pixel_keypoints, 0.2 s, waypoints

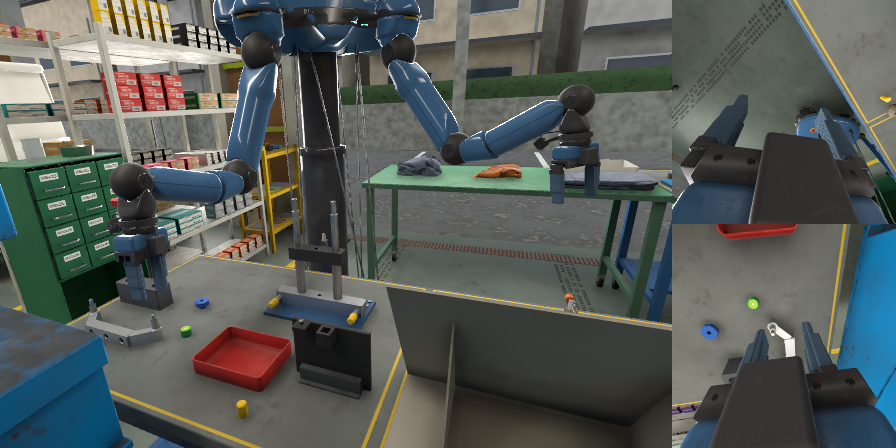R -387 136 756, 6 98 20, -30 21 -93, 48. L 591 -71 897, 14 97 22, -95 19 -25, 94. Base. Camera 1231, -4 -95 -31

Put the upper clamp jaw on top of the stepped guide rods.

R287534523310603527283624532 L736383500 B500500500
